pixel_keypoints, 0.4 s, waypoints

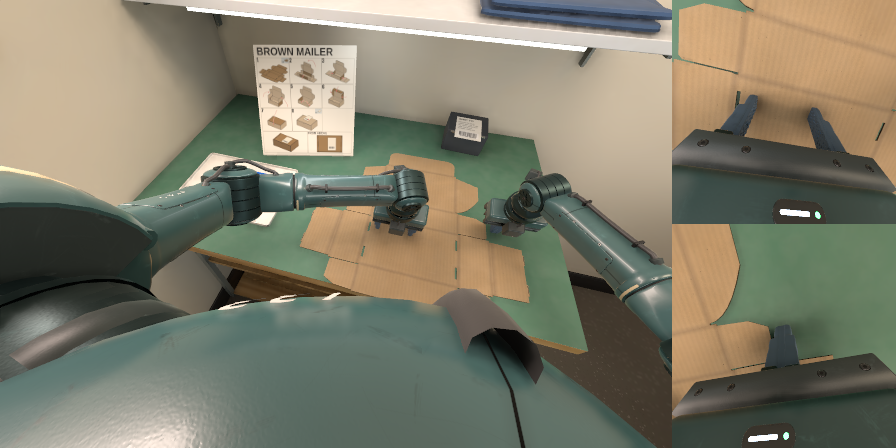R 406 10 682, 14 32 94, 96 18 -21, 0. L 148 9 681, 8 33 94, 96 21 -16, 71. Base. Head 24 53. Camera 567, 0 -60 -80

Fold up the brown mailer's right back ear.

R673477510648502509655504509 L563484526575516520537504522 B500500500
